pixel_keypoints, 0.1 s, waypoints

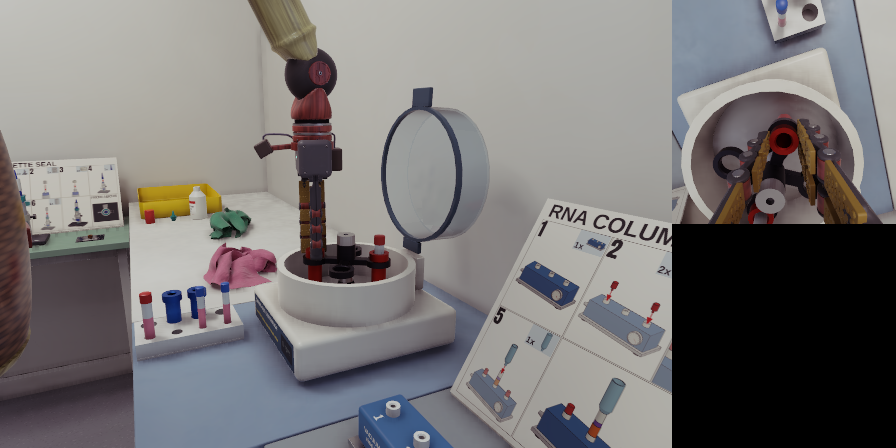R -36 35 778, 1 97 25, -15 -24 96, 32. Base. Camera 1204, -1 -97 -24

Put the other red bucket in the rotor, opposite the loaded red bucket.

R476425502480536495476522506 B500499500
